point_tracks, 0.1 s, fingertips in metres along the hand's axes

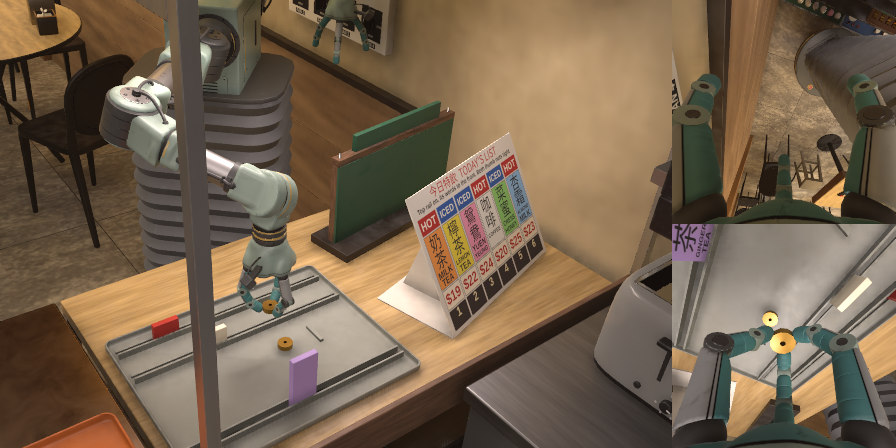R -123 149 1349, -5 84 54, -65 -43 62, 25, tips 0 -22 145, 17 10 145, -17 10 145. L 9 -486 2024, -5 84 54, -10 53 -84, 142, tips 0 82 147, 71 -41 147, -71 -41 147. Base. Camera 974, 5 -84 -54
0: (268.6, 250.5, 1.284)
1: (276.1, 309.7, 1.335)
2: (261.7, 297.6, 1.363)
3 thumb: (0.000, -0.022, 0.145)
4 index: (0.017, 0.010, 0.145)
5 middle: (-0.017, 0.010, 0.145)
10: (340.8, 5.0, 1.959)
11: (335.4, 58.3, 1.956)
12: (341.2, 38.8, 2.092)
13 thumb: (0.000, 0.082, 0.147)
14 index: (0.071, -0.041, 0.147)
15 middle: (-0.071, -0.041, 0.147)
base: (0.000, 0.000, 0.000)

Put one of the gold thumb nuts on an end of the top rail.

0: (282.9, 213.1, 1.317)
1: (288.0, 270.0, 1.373)
2: (276.9, 263.4, 1.390)
3 thumb: (0.000, -0.019, 0.144)
4 index: (0.014, 0.007, 0.144)
5 middle: (-0.014, 0.008, 0.144)
10: (340.9, 5.0, 1.959)
11: (335.5, 58.2, 1.955)
12: (341.3, 38.9, 2.092)
